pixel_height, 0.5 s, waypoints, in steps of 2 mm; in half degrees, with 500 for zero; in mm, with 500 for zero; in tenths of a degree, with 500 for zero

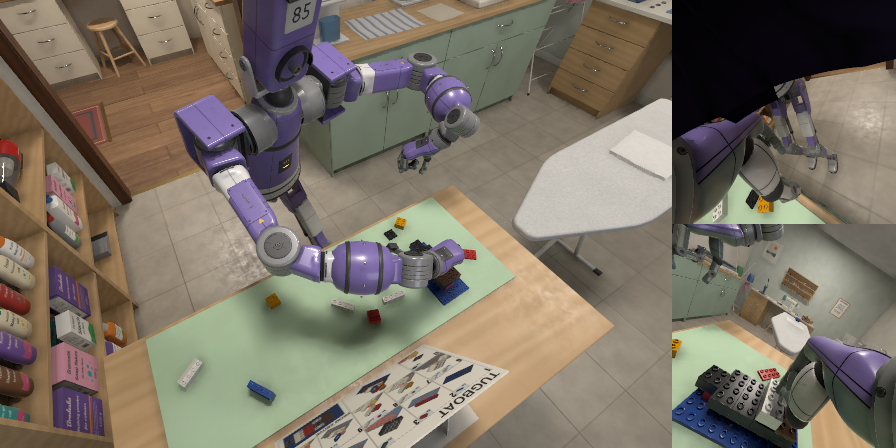R 268 775 472, 24 94 23, 80 -33 50, 0, tips 21 44 81, 17 47 124, 6 43 75, -10 40 66. L 219 729 787, 0 100 0, 99 0 -12, 29, tips 16 -16 124, 15 -77 126, 7 -43 74, -10 -40 66. Base. Camera 1729, -3 79 62, 100 3 0

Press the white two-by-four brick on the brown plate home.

R441265466t500501500i500500501m500500500r500500500 L411169500500500500499t500501500i500501500m500500500r500500500 B500500500
